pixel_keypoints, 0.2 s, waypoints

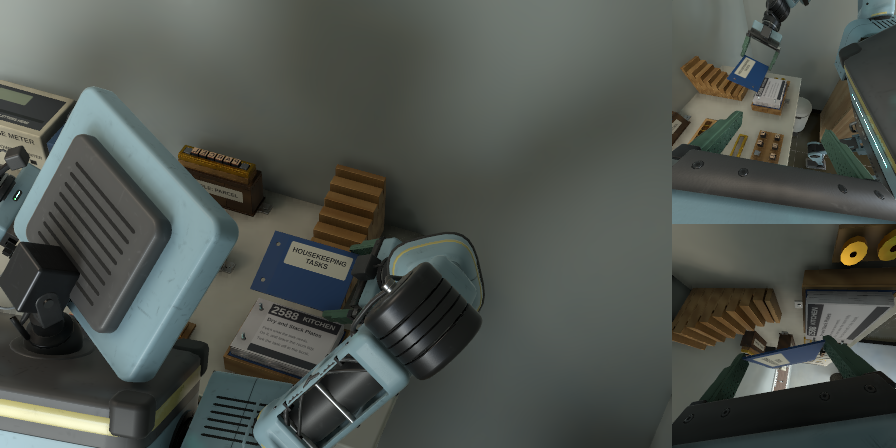R 15 90 1543, -57 11 82, -37 86 -37, 104. L -363 25 1434, 82 52 26, -31 77 -56, 110. Base. Camera 1295, 0 -70 -71

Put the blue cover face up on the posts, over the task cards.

R547610497510591498481679484 L170458500225578500266472500 B500500500
